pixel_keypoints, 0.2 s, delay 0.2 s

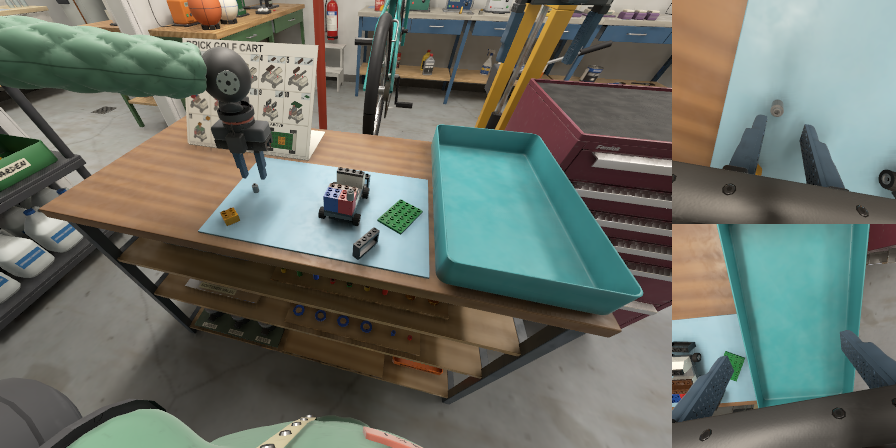R 377 -319 471, 0 69 72, 99 8 -8, 110. L -199 -124 603, 1 70 72, 99 8 -9, 36. Camera 416, 0 -69 -72

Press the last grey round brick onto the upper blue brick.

R742125502662246501734249501 L402358524426428522404426521
